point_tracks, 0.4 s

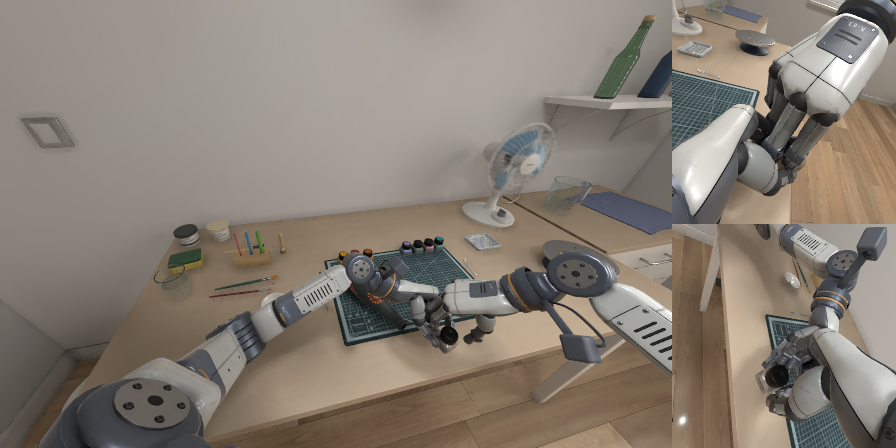R 228 211 437, 0 82 57, -91 -24 34, 42, tips 15 19 125, 23 75 125, 7 78 126, -10 40 66, -21 39 60. L 218 226 457, 41 89 -20, -84 29 -45, 16, tips 11 -26 124, 15 -69 126, 6 -45 63, -11 -43 55, -22 -42 50. Camera 542, 0 -83 -56
0: (473.5, 291.4, 0.368)
1: (469.6, 337.5, 0.426)
2: (434.9, 324.7, 0.447)
3: (0.015, 0.019, 0.125)
4: (0.023, 0.075, 0.125)
5: (0.007, 0.078, 0.126)
6: (-0.010, 0.040, 0.066)
7: (-0.021, 0.039, 0.060)
10: (413.4, 278.8, 0.481)
11: (436.1, 338.6, 0.449)
12: (447.2, 329.6, 0.465)
13: (0.011, -0.026, 0.124)
14: (0.015, -0.069, 0.126)
15: (0.006, -0.045, 0.063)
16: (-0.011, -0.043, 0.055)
17: (-0.022, -0.042, 0.050)

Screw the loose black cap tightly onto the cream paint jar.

0: (470.9, 292.8, 0.368)
1: (463.5, 328.0, 0.444)
2: (436.1, 337.0, 0.430)
5: (0.008, 0.080, 0.126)
10: (413.9, 277.8, 0.481)
11: (439.0, 335.6, 0.452)
12: (445.4, 330.4, 0.461)
13: (0.019, -0.067, 0.106)
14: (0.023, -0.023, 0.104)
16: (-0.011, -0.044, 0.055)
17: (-0.021, -0.041, 0.051)
